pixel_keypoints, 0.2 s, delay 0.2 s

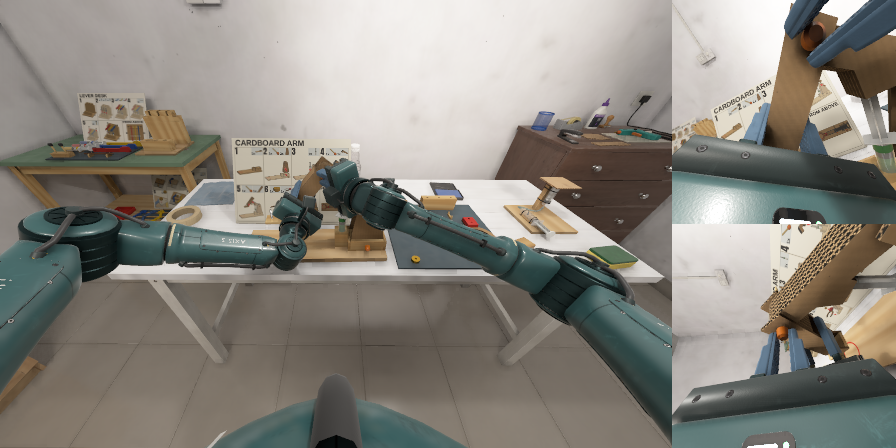R -29 -110 535, -53 -40 75, 26 77 59, 14. L -84 -92 609, 7 -72 69, 77 48 43, 37. Base. Head 0 38. Camera 512, 0 -79 -62

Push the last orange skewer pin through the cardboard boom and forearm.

R516452498486424507488435491 L460495500472452487466446513 B500500500
